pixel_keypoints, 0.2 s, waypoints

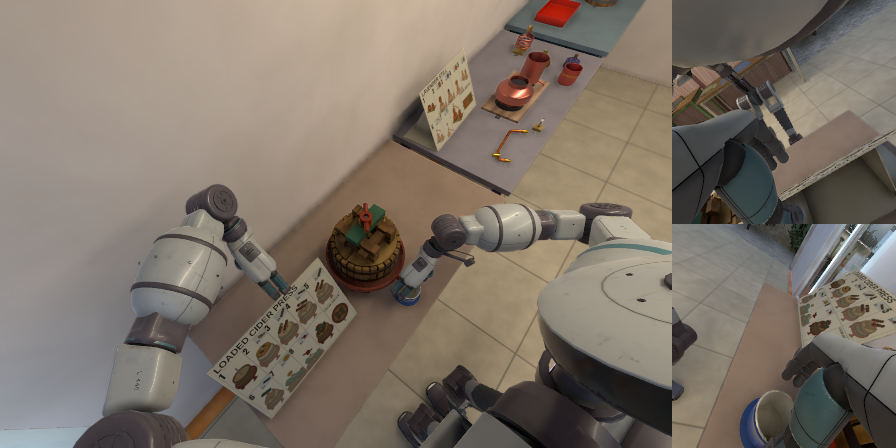R 260 215 1048, 6 53 84, -83 50 -26, 90, tips 21 3 153, 30 113 155, 6 113 155. L -183 155 806, 7 54 84, -76 -52 39, 61, tips 22 -17 153, 30 -99 155, 6 -99 155. Base. Camera 1104, -6 -53 -85

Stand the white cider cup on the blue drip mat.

R591581443596590448572615449t500500500i500500500m499500500 L417557499419572502442601498t500500500i500500500m500500500 B500500501
